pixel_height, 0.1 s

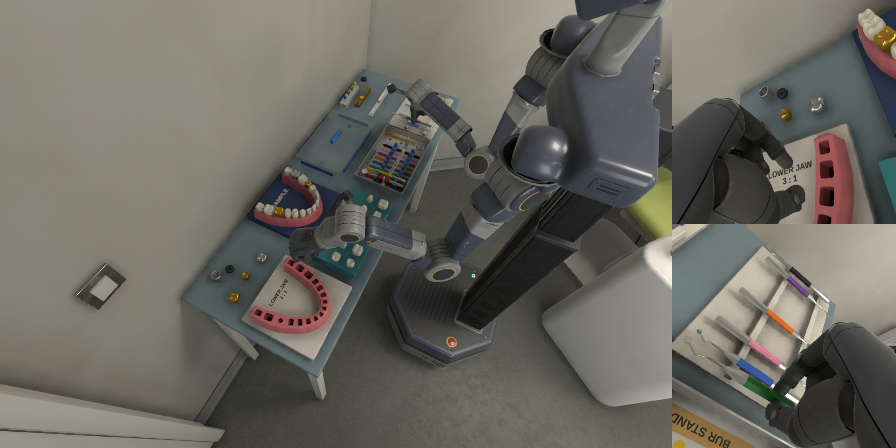R 307 935 1074, 1 100 1, 47 -1 88, 0, tips 15 37 124, 16 58 125, 7 44 64, -10 42 58, -22 41 52. L -76 851 450, 0 100 0, 98 0 -21, 8, tips 15 -31 124, 15 -63 125, 6 -44 75, -10 -40 66, -21 -39 60. Base. Camera 1025, 0 84 54, 100 0 0

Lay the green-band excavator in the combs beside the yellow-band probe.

R409126096499501500500t500505499i501494498m500500500r501500501l501499500 L307252174500500500501t500501501i499499500m500500500l500500500 B500500500
